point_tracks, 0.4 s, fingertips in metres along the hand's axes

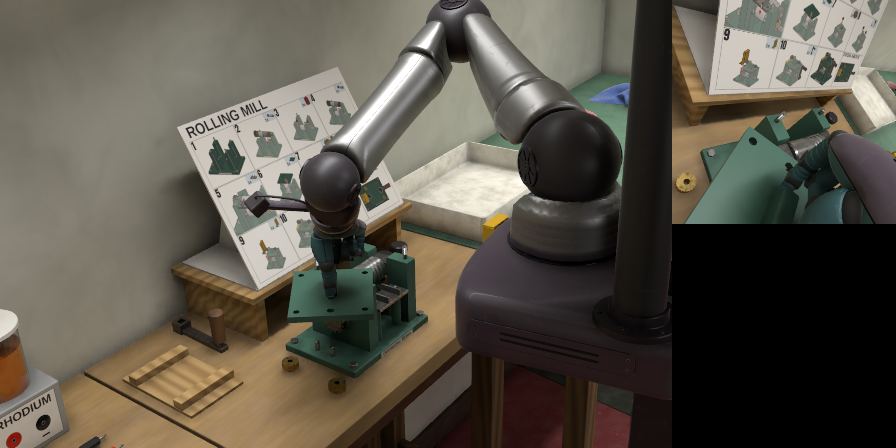R -8 87 1288, 6 91 42, 2 -42 91, 18, tips 15 24 124, 15 68 125, 6 45 62, -10 42 56, -22 42 51. Camera 798, -6 -91 -42
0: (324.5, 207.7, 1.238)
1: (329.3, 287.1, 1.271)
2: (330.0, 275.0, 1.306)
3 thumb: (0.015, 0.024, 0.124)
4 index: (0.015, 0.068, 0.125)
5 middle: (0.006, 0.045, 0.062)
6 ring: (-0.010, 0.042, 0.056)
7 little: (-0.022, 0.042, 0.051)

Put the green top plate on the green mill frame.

0: (350.3, 168.1, 1.311)
1: (350.5, 241.7, 1.353)
2: (357.4, 236.0, 1.370)
3 thumb: (0.019, 0.060, 0.110)
4 index: (0.022, 0.032, 0.108)
7 little: (-0.021, 0.041, 0.052)
